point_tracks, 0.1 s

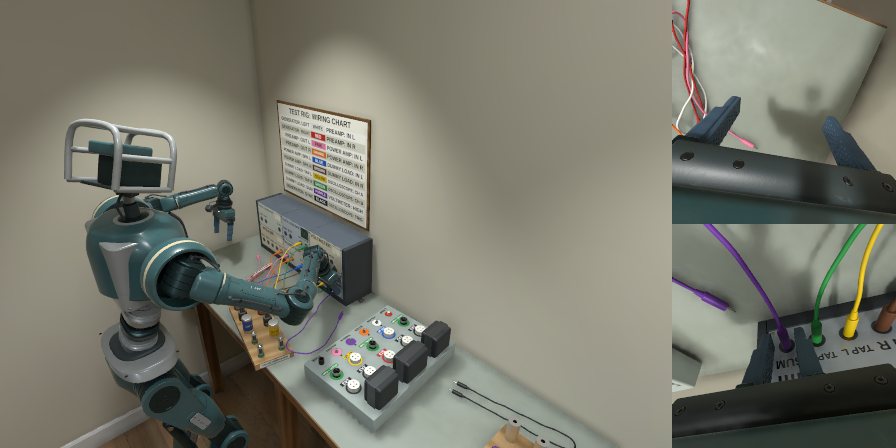R -8 252 1550, 33 69 64, -64 -33 69, 25. L -497 44 1788, -13 94 31, -70 -30 65, 98. Base. Camera 1779, -2 -90 -44
0: (321.8, 269.5, 1.473)
1: (336.8, 291.8, 1.534)
2: (329.2, 286.5, 1.565)
10: (223.1, 207.0, 1.752)
11: (215.2, 228.9, 1.827)
12: (229.1, 237.5, 1.750)
base: (0.000, 0.000, 0.000)

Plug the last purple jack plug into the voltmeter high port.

0: (319.6, 266.7, 1.461)
1: (334.5, 289.6, 1.521)
2: (326.9, 284.3, 1.552)
10: (223.2, 207.0, 1.751)
11: (215.3, 228.9, 1.827)
12: (229.1, 237.5, 1.750)
